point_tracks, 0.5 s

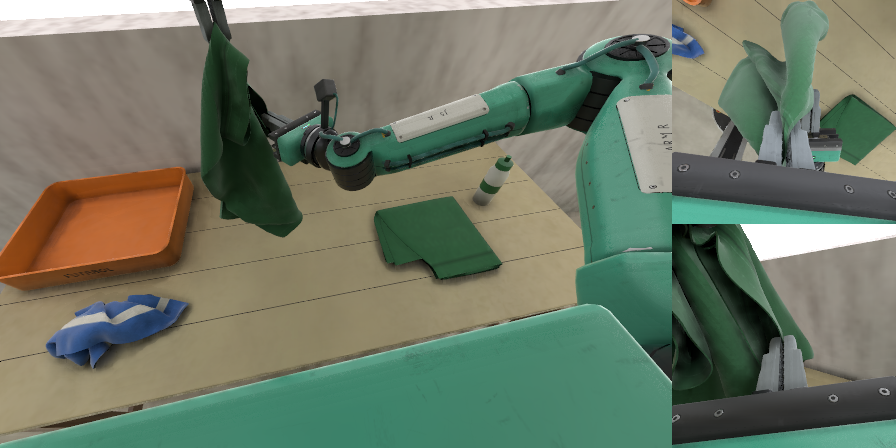R -129 -204 500, -74 -51 44, 67 -58 46, 2. L -173 -261 390, 0 61 79, 80 -48 36, 5. Base. Head -12 52. Camera 658, 0 -61 -79
0: (312.0, 141.2, 0.447)
1: (264.5, 120.7, 0.495)
2: (273.4, 116.3, 0.505)
10: (184.5, -66.5, 0.295)
11: (229.4, 50.1, 0.395)
12: (213.5, 54.0, 0.386)
base: (0.000, 0.000, 0.000)
head: (-0.209, 0.906)

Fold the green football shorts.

0: (311.9, 141.3, 0.447)
1: (264.7, 120.6, 0.495)
2: (273.1, 116.4, 0.505)
10: (184.2, -67.8, 0.294)
11: (228.4, 49.5, 0.394)
12: (214.1, 53.0, 0.385)
